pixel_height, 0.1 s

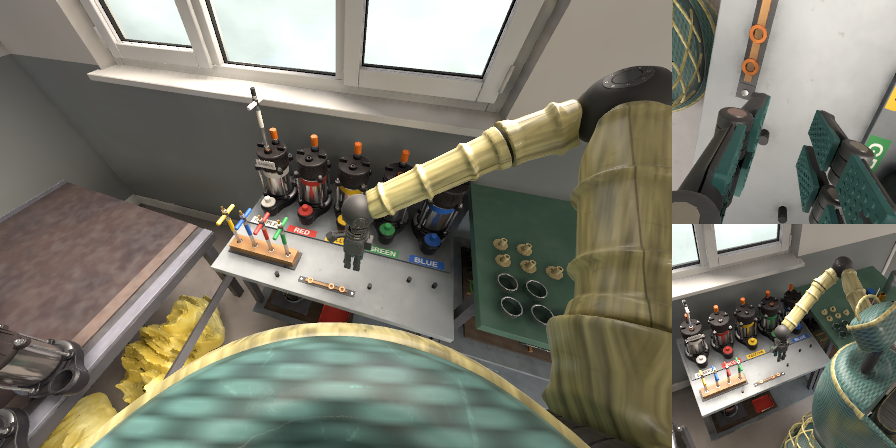R 58 677 414, 1 100 0, 29 0 96, 34. Base. Camera 823, 0 77 64, 100 0 0

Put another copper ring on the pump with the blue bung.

R346273102500500500500
